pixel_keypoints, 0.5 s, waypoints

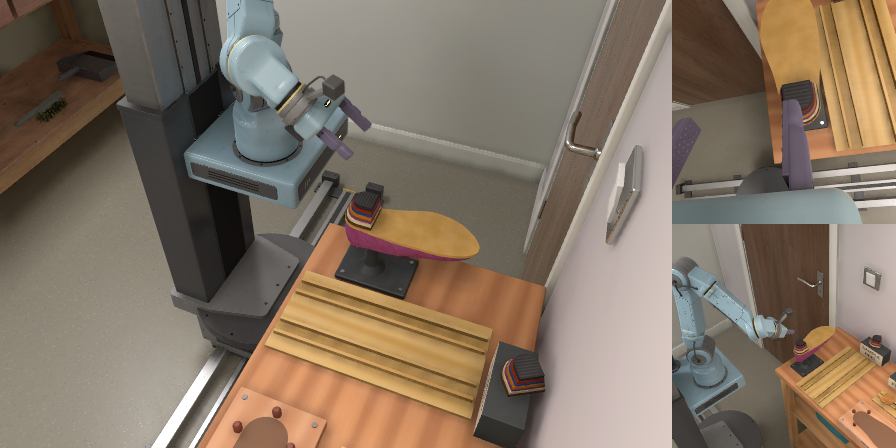R 16 -118 899, 73 64 22, -38 66 -65, 72. Base. Camera 1635, 1 -70 -71

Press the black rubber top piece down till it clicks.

R450301501516355500495405499 B500500500
